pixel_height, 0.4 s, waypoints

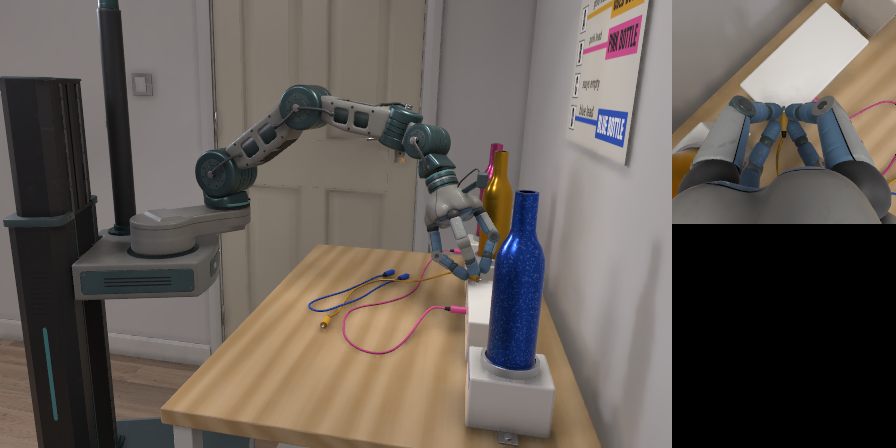R 257 315 938, 29 83 -47, -91 40 13, 17, tips 0 -17 156, 16 0 156, 0 19 157, -19 0 157. Base. Camera 409, 0 24 97, 100 -2 0

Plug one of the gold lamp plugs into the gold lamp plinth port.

R471269089500500500506t500497501i504500502m500502501r499500501 B500500500
